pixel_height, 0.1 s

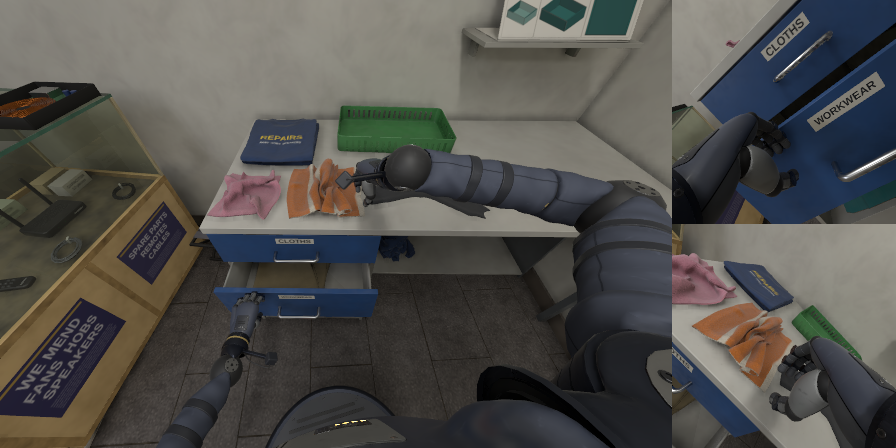R 69 407 456, -4 98 17, -25 -18 95, 31, tips 15 24 124, 21 70 125, 4 70 125, -12 70 121, -28 73 109. L -247 768 312, 0 82 58, -1 58 -82, 31, tips 15 -23 124, 21 -70 125, 4 -69 125, -12 -70 121, -28 -73 109. Base. Head -14 49. Camera 924, 0 75 66, 100 0 0

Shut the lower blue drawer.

R362194515500500500500t500500500i500500500m500500500l500500500 L262296156500501500505t500500501i500500501m500491502r500501500l500500500 B500500500
